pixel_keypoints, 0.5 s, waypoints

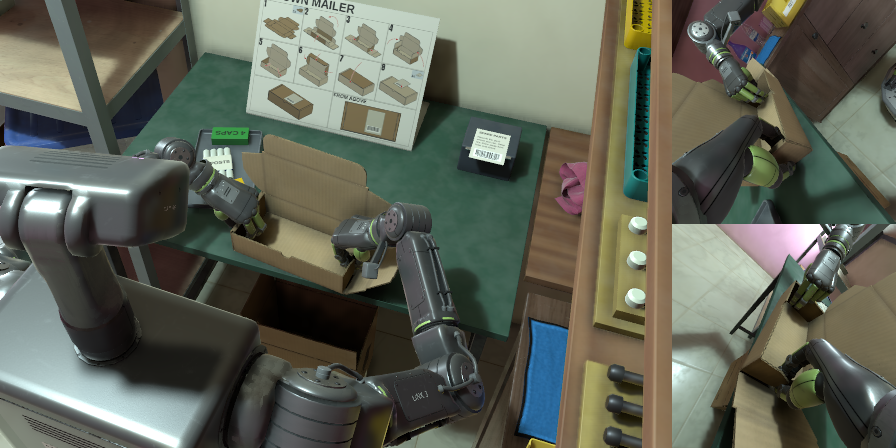R 31 77 1319, 3 56 83, -87 -40 31, 0, tips 13 39 124, 23 50 124, 7 53 125, -10 41 60, -21 40 55. L -186 15 1362, 12 51 85, -91 -29 30, 8, tips 16 -35 124, 22 -58 124, 6 -59 123, -10 -43 55, -22 -42 51. Base. Camera 1889, 2 -66 -75

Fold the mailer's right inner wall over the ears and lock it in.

R513510506520565504507556506t500493500i501507500m500507500r500500500l500500500 L394467507403514505412519506t499501500i501502501m500506502r500503511l501503509 B500500500
